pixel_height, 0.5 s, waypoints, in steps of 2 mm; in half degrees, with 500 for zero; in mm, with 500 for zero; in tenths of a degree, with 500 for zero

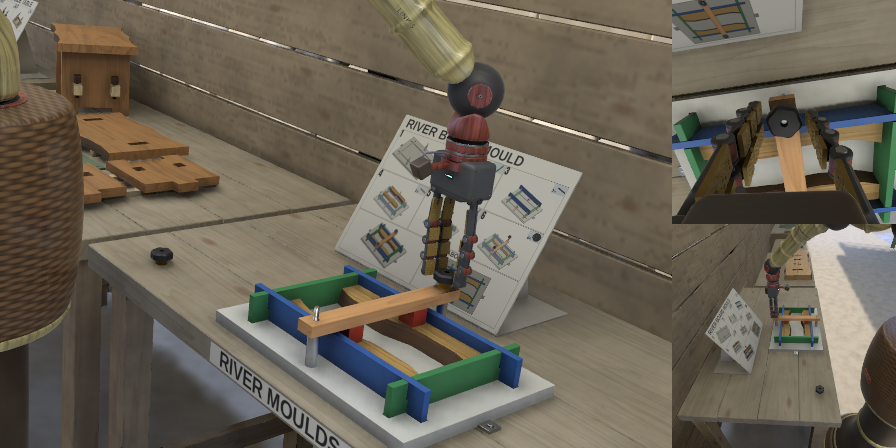R 227 500 1315, 0 100 0, 55 0 -84, 48. Base. Camera 1464, 3 32 95, 99 -10 0

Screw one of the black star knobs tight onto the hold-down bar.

R447267482500371500500 B501500500
